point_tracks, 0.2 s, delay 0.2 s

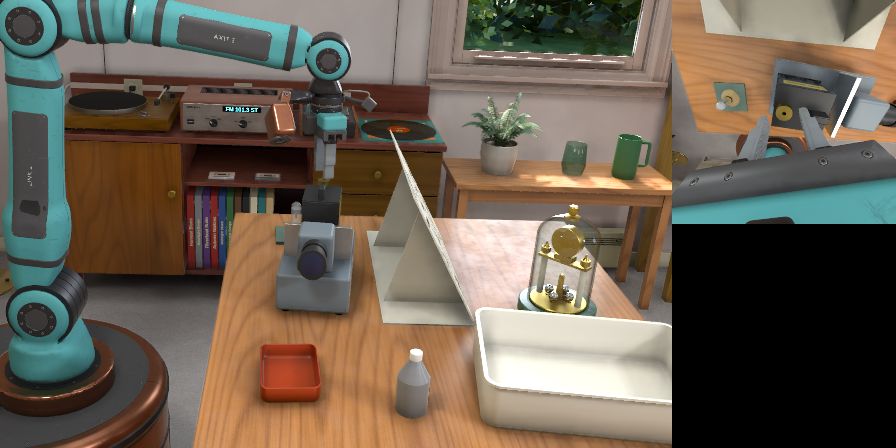R -24 -111 1595, -4 92 38, 34 37 -86, 42. Camera 725, 5 -92 -38
0: (325.4, 108.9, 1.550)
1: (318.1, 162.8, 1.622)
2: (328.2, 172.4, 1.569)

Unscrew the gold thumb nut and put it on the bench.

0: (325.4, 121.0, 1.559)
1: (318.0, 174.1, 1.631)
2: (327.9, 184.0, 1.577)
